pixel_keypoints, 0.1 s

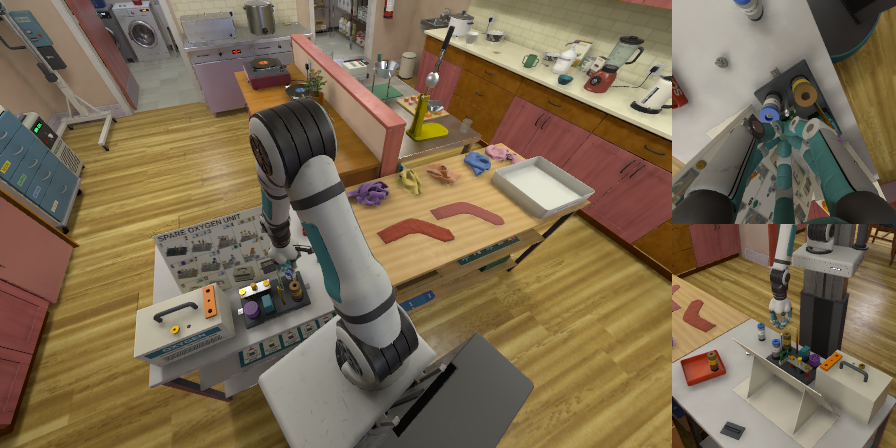R -176 151 919, 0 64 77, -89 35 -28, 7, tips 0 -11 147, 10 -3 146, 7 9 147, -7 10 147, -12 -4 147. Base. Camera 1018, 0 -64 -77

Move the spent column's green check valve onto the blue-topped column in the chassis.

R445527531455551531446557525t500522486i476507482m482476478r517474477l527509479
